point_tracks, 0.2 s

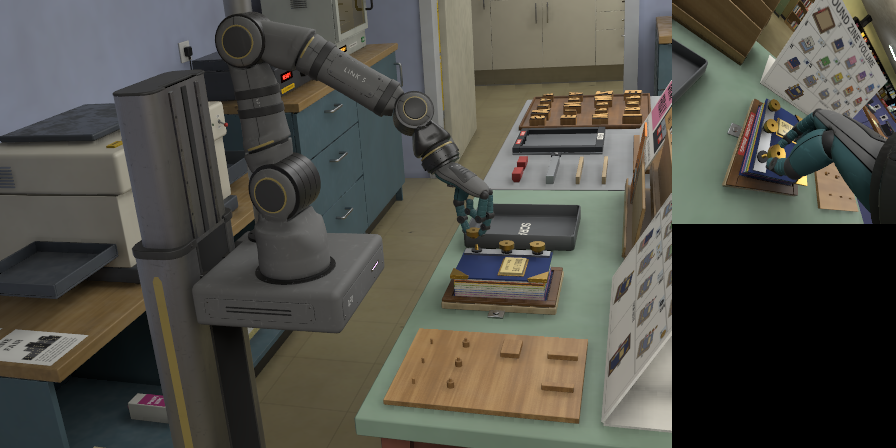R 231 7 1364, 9 93 35, 73 18 -66, 10, tips 13 24 105, 13 54 105, 6 38 52. Base. Camera 588, -10 -94 -34
0: (471.1, 157.9, 1.322)
1: (465.6, 225.5, 1.373)
2: (480.6, 228.7, 1.354)
3: (0.013, 0.024, 0.105)
4: (0.013, 0.054, 0.105)
5: (0.006, 0.038, 0.052)
base: (0.000, 0.000, 0.000)

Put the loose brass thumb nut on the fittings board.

0: (471.0, 156.7, 1.322)
1: (471.9, 224.0, 1.372)
2: (476.3, 227.8, 1.354)
3: (0.014, 0.037, 0.101)
4: (0.015, 0.041, 0.101)
